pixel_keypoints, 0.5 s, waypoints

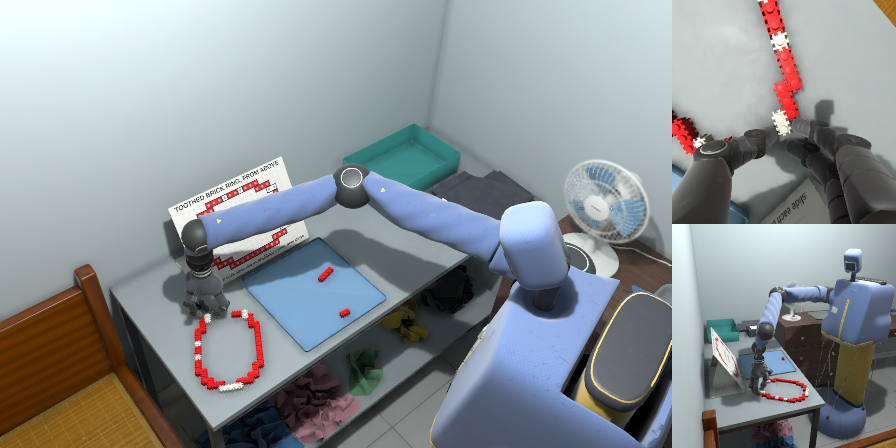R -388 266 1898, -4 73 68, -97 -18 14, 14, tips 0 -20 177, 15 19 179, -15 12 177. Base. Camera 2320, 3 -72 -69

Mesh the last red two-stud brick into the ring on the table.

R368590500379630500366627500t500496500i500502500m500508501 B500500500
